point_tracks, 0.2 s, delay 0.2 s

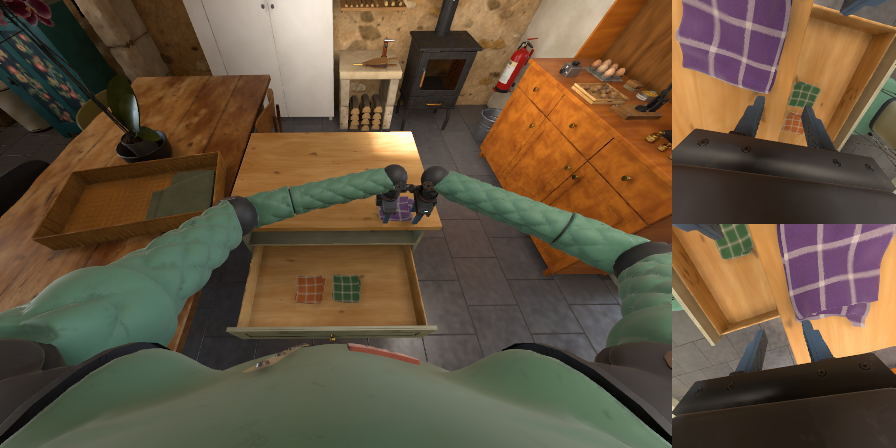R 317 -34 930, -4 54 84, 7 -84 54, 49. L 197 -38 931, 4 54 84, -1 84 -54, 52. Base. Head 0 55. Camera 1600, 0 -57 -82
0: (424.3, 195.5, 0.829)
1: (414.4, 221.7, 0.911)
2: (412.5, 207.7, 0.948)
10: (388.4, 194.4, 0.830)
11: (384.7, 221.0, 0.911)
12: (382.8, 206.4, 0.950)
base: (0.000, 0.000, 0.000)
head: (0.001, 0.959)

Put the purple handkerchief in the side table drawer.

0: (420.9, 192.4, 0.864)
1: (412.3, 218.4, 0.944)
2: (409.8, 205.3, 0.983)
10: (389.8, 191.6, 0.866)
11: (386.1, 217.9, 0.944)
12: (384.6, 204.2, 0.985)
